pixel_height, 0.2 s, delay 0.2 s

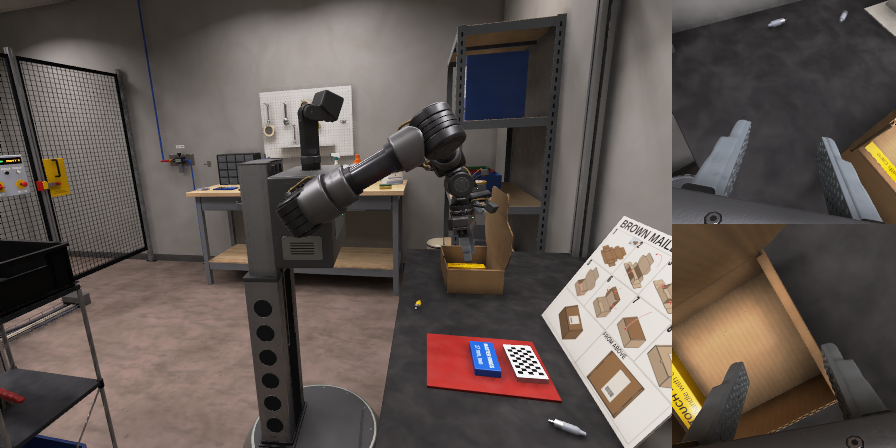R 378 358 1023, 16 98 -8, -47 1 -88, 59. L 562 311 1314, 43 64 -63, -83 1 -56, 53. Base. Camera 476, -1 24 97, 100 5 0

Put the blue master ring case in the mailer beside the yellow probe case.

R473265112500529501500 L491213165500500500500 B500500500
